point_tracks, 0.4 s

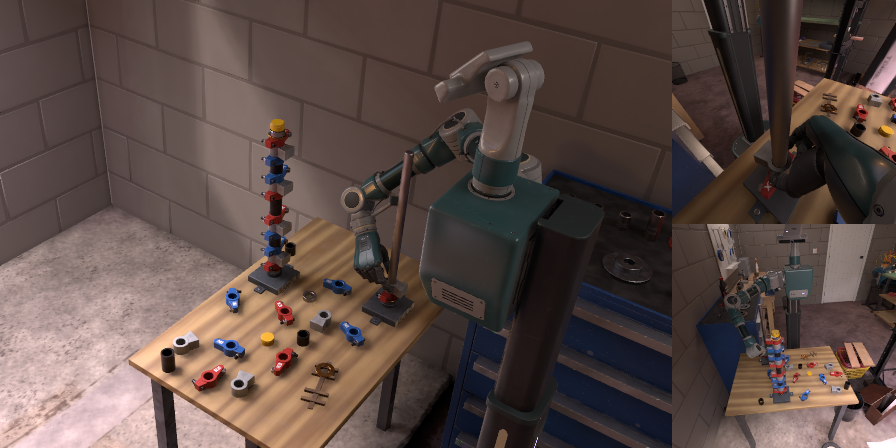R 136 148 1847, 48 80 36, -26 53 -81, 19, tips 16 22 125, 15 66 125, 7 45 63, -10 43 56, -22 42 51. Base. Camera 1248, 6 -82 -57
0: (366.6, 244.3, 1.804)
1: (390.5, 277.3, 1.863)
2: (387.5, 286.3, 1.832)
3: (0.016, 0.022, 0.125)
4: (0.015, 0.066, 0.125)
5: (0.007, 0.045, 0.063)
6: (-0.010, 0.043, 0.056)
7: (-0.022, 0.042, 0.051)
base: (0.000, 0.000, 0.000)

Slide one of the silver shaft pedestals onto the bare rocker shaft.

0: (366.7, 244.0, 1.806)
1: (390.7, 276.5, 1.866)
2: (387.3, 286.5, 1.832)
3: (0.016, 0.019, 0.125)
4: (0.015, 0.068, 0.125)
6: (-0.011, 0.042, 0.056)
